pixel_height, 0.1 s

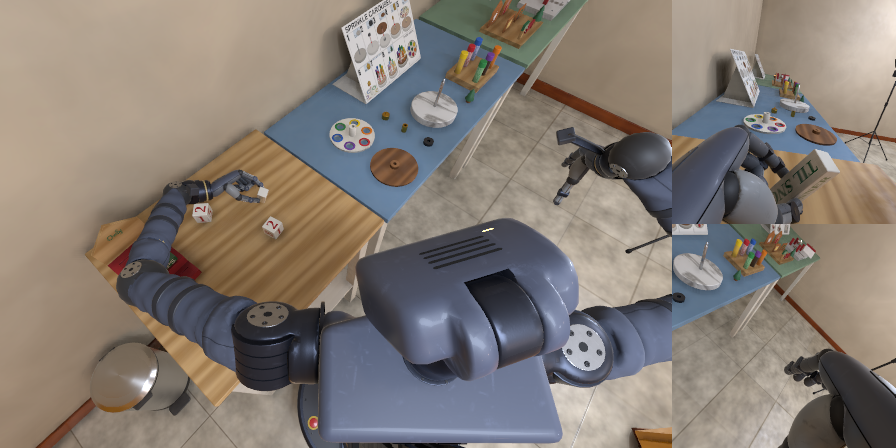R 527 578 438, 0 100 0, 51 0 86, 96, tips 15 -12 123, 21 106 124, 4 106 125, -13 107 122, -28 104 102. L -221 807 552, 81 56 -17, -37 27 -89, 12, tips 15 -28 124, 15 -65 126, 7 -45 63, -10 -42 57, -22 -41 51. Base. Camera 906, 1 87 49, 100 -2 0

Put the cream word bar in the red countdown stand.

R563180328 L243201104520527518488t501491498i501509498m500500500r500500500l500500500 B500500500
